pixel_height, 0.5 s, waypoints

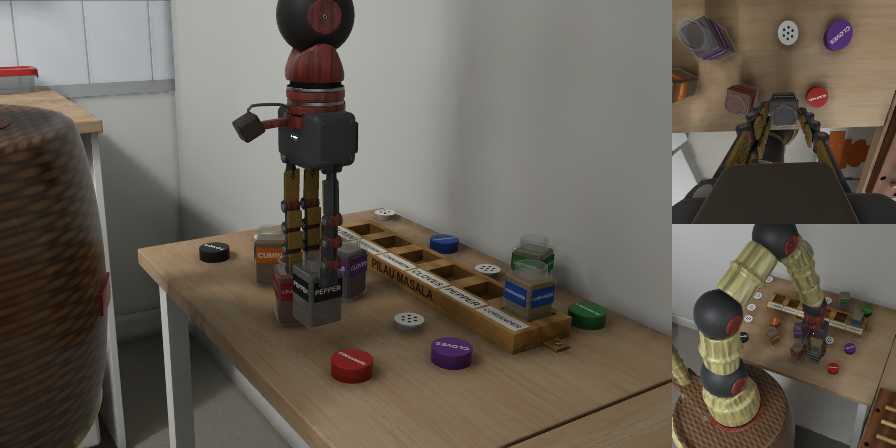R -20 306 802, 0 100 0, 52 0 -86, 45. Base. Camera 416, 0 31 95, 100 -1 0

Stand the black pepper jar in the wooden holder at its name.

R458227125500501500495 B500500500
